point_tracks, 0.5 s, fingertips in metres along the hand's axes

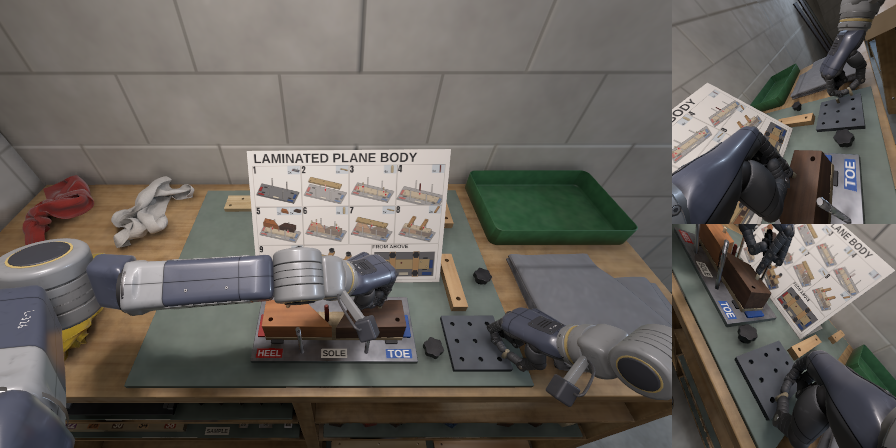R 315 240 595, 0 70 72, -47 -64 61, 0, tips 18 35 106, 19 53 108, 7 45 63, -11 43 56, -22 42 51. L 82 145 603, 16 63 76, -78 56 -30, 0, tips 21 -44 80, 17 -47 124, 6 -43 74, -10 -41 66, -22 -39 60. Base. Head 0 46. Camera 643, 0 -69 -72
0: (532.1, 321.0, 0.509)
1: (507.7, 356.2, 0.589)
2: (499.2, 346.7, 0.601)
3 thumb: (0.018, 0.035, 0.106)
4 index: (0.019, 0.053, 0.108)
5 middle: (0.007, 0.045, 0.063)
6 ring: (-0.011, 0.043, 0.056)
7 little: (-0.022, 0.042, 0.051)
10: (373.5, 266.1, 0.512)
11: (374.1, 303.0, 0.600)
12: (381.9, 296.4, 0.606)
13 thumb: (0.021, -0.044, 0.080)
14 index: (0.017, -0.047, 0.124)
15 middle: (0.006, -0.043, 0.074)
16 ring: (-0.010, -0.041, 0.066)
17 little: (-0.022, -0.039, 0.060)
base: (0.000, 0.000, 0.000)
head: (-0.001, 0.802)

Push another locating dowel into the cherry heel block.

0: (512.1, 311.7, 0.504)
1: (490.0, 348.1, 0.585)
2: (481.7, 338.4, 0.597)
3 thumb: (0.020, 0.046, 0.101)
4 index: (0.022, 0.042, 0.101)
5 middle: (0.007, 0.044, 0.063)
6 ring: (-0.011, 0.043, 0.055)
7 little: (-0.022, 0.041, 0.051)
10: (366.4, 261.9, 0.505)
11: (367.7, 300.1, 0.592)
12: (375.7, 293.4, 0.598)
13 thumb: (0.022, -0.045, 0.081)
14 index: (0.016, -0.049, 0.125)
15 middle: (0.006, -0.044, 0.074)
16 ring: (-0.010, -0.041, 0.067)
